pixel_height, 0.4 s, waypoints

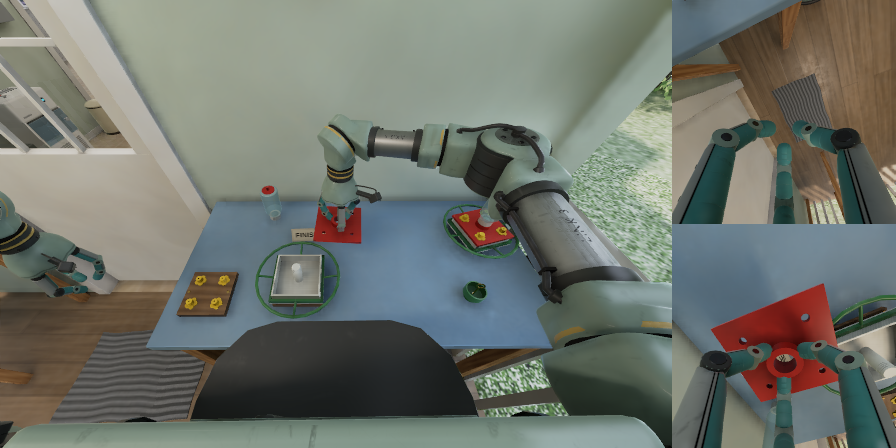R 10 471 428, 0 100 0, -82 0 -57, 34, tips 0 -24 146, 22 13 146, -23 13 146. L -594 499 257, 0 100 0, 15 0 -99, 23, tips 0 20 147, 17 -10 146, -17 -10 147. Base. Camera 598, 0 75 66, 100 0 0

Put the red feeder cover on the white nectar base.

R298253134500493500485t500512495i484491493m516491493 L084279098500500500499t500500499i500500500m500500500 B500500500
